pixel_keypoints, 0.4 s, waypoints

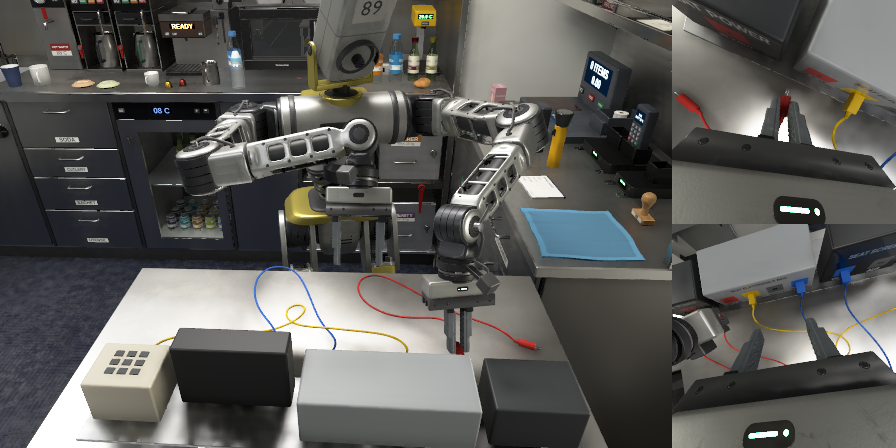R 38 59 868, -2 100 -5, -100 -1 6, 60. L 207 204 863, 5 98 20, -99 7 -9, 12. Base. Camera 676, -1 -86 -52

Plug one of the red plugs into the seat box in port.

R522446500 L609590485600692486611693481
